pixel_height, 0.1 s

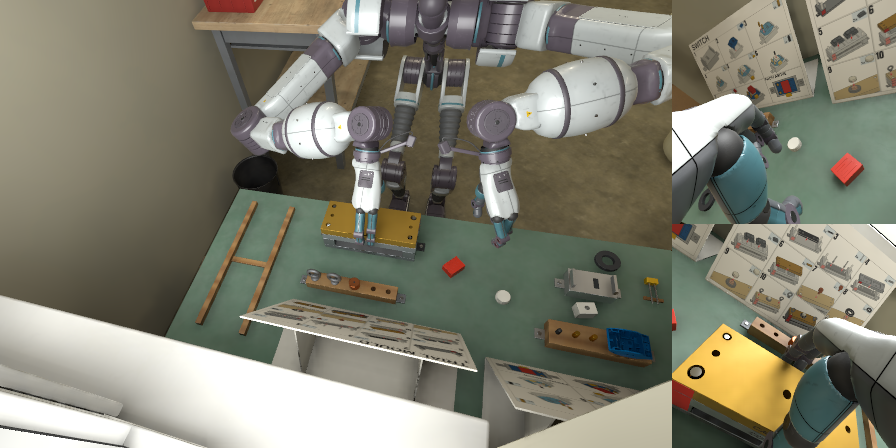R 0 833 584, 0 100 -1, -27 -1 -96, 108, tips 21 -6 153, 34 123 155, 9 123 155. L 268 786 509, 0 100 0, -28 0 96, 41, tips 22 -16 146, 22 -100 148, 8 -54 93. Base. Camera 925, -9 82 57, 99 11 0

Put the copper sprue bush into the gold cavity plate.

R370215108t500500500i500500500m500499500 L486226139500500500501t500500500i500500500m500500500 B500500500
